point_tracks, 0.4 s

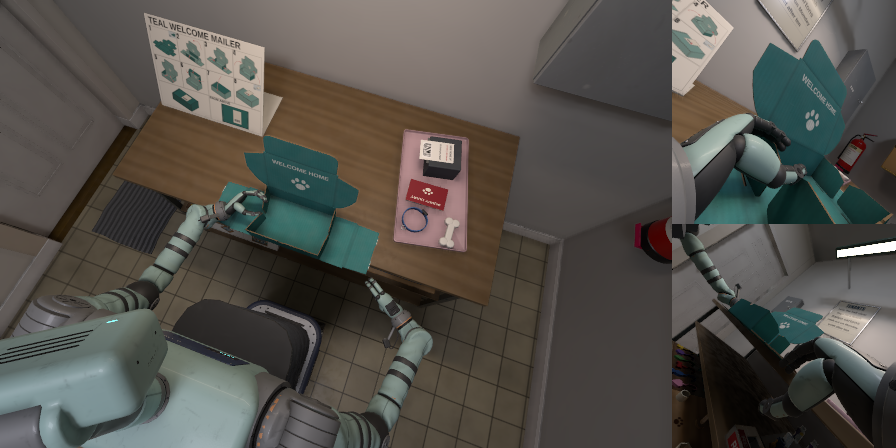R 116 212 1011, -43 -37 82, -37 -76 -53, 50, tips 13 8 105, 18 70 105, 3 71 106. L -239 -53 991, 93 35 -7, -35 93 -12, 32, tips 17 -20 104, 18 -64 105, 7 -64 105. Base. Camera 1797, 1 -32 -95
0: (392.4, 310.2, 0.912)
1: (374.0, 295.0, 1.029)
2: (367.3, 281.1, 0.992)
3: (0.013, 0.008, 0.105)
4: (0.018, 0.070, 0.105)
5: (0.003, 0.071, 0.106)
10: (225.8, 193.6, 1.000)
11: (256.9, 213.9, 0.988)
12: (263.1, 199.0, 0.994)
13: (0.017, -0.020, 0.104)
14: (0.018, -0.064, 0.105)
15: (0.007, -0.064, 0.105)
base: (0.000, 0.000, 0.000)

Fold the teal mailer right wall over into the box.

0: (387.7, 298.7, 0.914)
1: (370.0, 285.1, 1.032)
2: (363.1, 270.8, 0.995)
3: (0.013, 0.007, 0.105)
4: (0.018, 0.069, 0.105)
10: (226.2, 193.9, 1.007)
11: (256.7, 214.9, 0.995)
12: (263.7, 198.4, 1.003)
13: (0.013, -0.015, 0.104)
15: (0.003, -0.065, 0.105)
